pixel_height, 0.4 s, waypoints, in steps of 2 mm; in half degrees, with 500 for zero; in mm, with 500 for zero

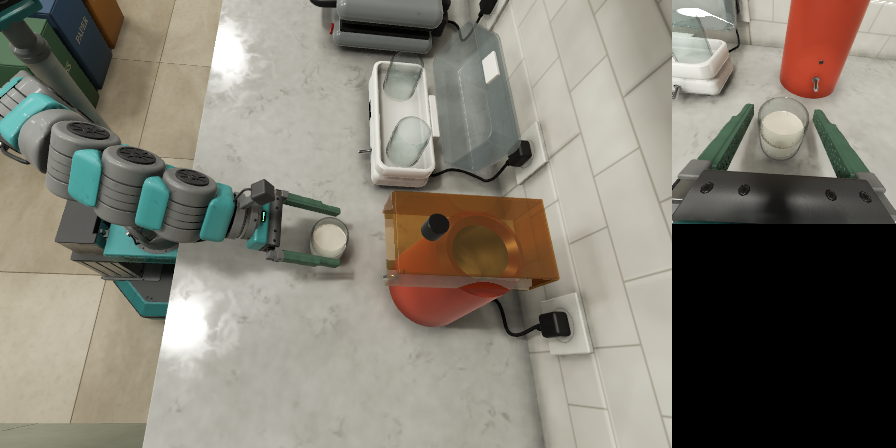R 54 573 208, 91 42 -1, -1 0 -100, 80. Camera 1570, 10 92 37, 99 -10 0

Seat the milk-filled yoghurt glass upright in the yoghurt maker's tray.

R331235499500500500470
